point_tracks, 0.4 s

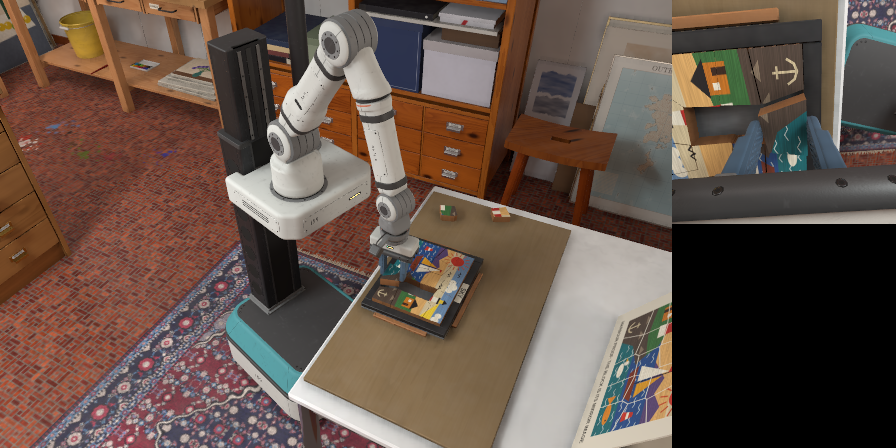R 145 123 1399, 4 76 65, -87 -29 39, 42. Base. Camera 1078, -4 -76 -65
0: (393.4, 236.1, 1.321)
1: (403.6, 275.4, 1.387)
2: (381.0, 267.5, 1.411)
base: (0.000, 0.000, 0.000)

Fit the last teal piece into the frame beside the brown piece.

0: (393.1, 241.7, 1.333)
1: (400.8, 279.6, 1.401)
2: (382.7, 273.2, 1.421)
